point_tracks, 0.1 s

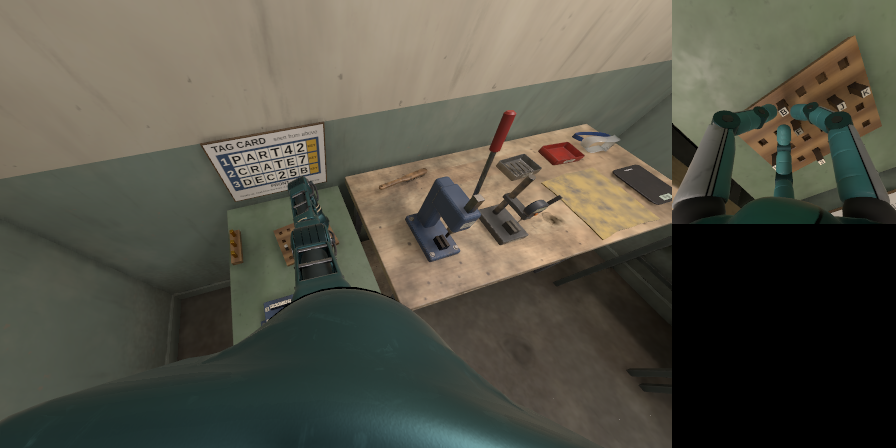R -82 65 878, -10 61 78, -80 -52 31, 20, tips 0 -19 153, 16 9 153, -16 9 153. Base. Camera 844, 0 -54 -84
0: (315.0, 220.6, 0.784)
1: (318.1, 242.4, 0.872)
2: (310.2, 236.8, 0.884)
3: (0.000, -0.019, 0.153)
4: (0.016, 0.009, 0.153)
5: (-0.016, 0.009, 0.153)
base: (0.000, 0.000, 0.000)

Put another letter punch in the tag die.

0: (315.5, 222.5, 0.789)
1: (318.2, 243.3, 0.880)
2: (310.3, 237.5, 0.891)
3: (0.000, -0.018, 0.153)
4: (0.015, 0.009, 0.153)
5: (-0.017, 0.010, 0.153)
